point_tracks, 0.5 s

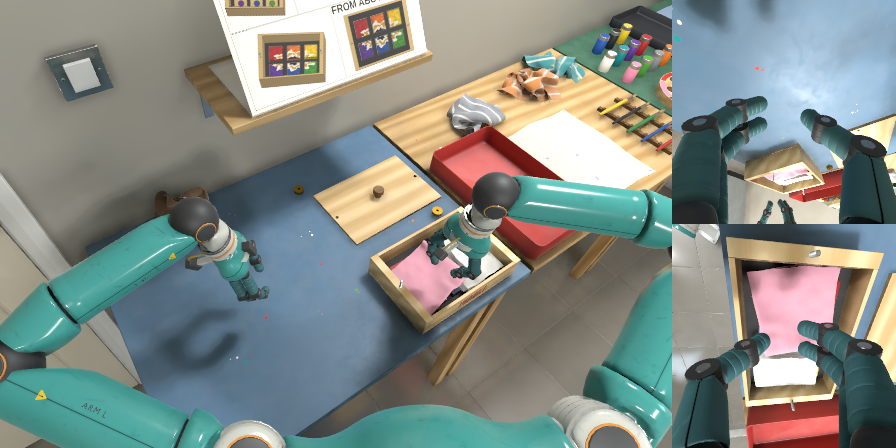R 222 79 893, -11 53 84, -64 -68 34, 26, tips 0 -22 145, 12 21 147, -12 22 147. L -151 105 873, 26 47 84, -10 -85 51, 32, tips 0 25 145, 12 -24 147, -12 -24 147. Base. Camera 862, 3 -63 -78
0: (468.3, 232.0, 0.792)
1: (455.3, 271.1, 0.886)
2: (438.3, 254.5, 0.901)
3: (0.000, -0.022, 0.145)
4: (0.012, 0.021, 0.147)
5: (-0.012, 0.022, 0.147)
10: (228.7, 251.5, 0.771)
11: (257.0, 265.2, 0.886)
12: (257.4, 289.8, 0.859)
13: (0.000, 0.025, 0.145)
14: (0.012, -0.024, 0.147)
15: (-0.012, -0.024, 0.147)
base: (0.000, 0.000, 0.000)

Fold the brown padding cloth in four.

0: (448.3, 218.3, 0.780)
1: (438.9, 257.4, 0.876)
2: (418.4, 244.9, 0.886)
5: (-0.012, 0.021, 0.147)
10: (228.6, 251.5, 0.771)
11: (257.1, 265.2, 0.886)
12: (257.4, 289.7, 0.859)
